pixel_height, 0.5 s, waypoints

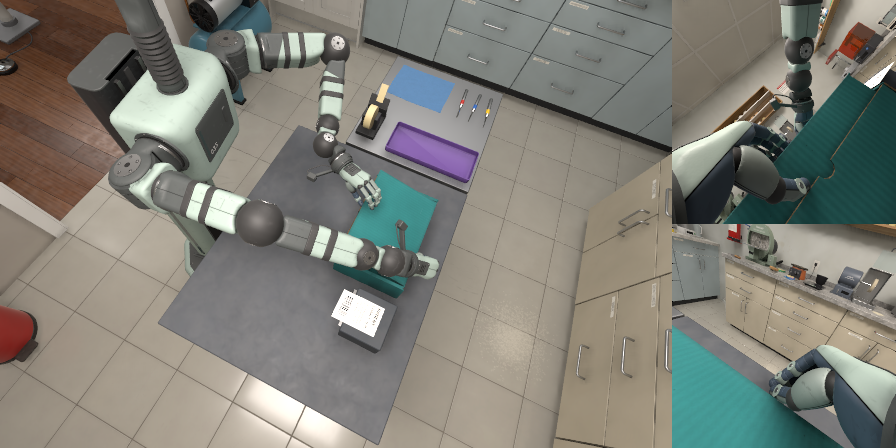R 281 852 324, 17 86 48, 94 1 -35, 0, tips 12 36 104, 18 43 106, 3 42 106, -10 42 102. L 128 810 467, 46 71 -53, -47 70 53, 40, tips 13 -13 105, 18 -66 105, 3 -65 105, -11 -62 102. Base. Camera 929, 5 89 44, 100 -5 0

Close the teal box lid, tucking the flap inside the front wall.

R421258076500502500500t501502500i499497499m500499500r500500500 L362203121529502525501t501500500i500499500m500500499r500500500 B500499500
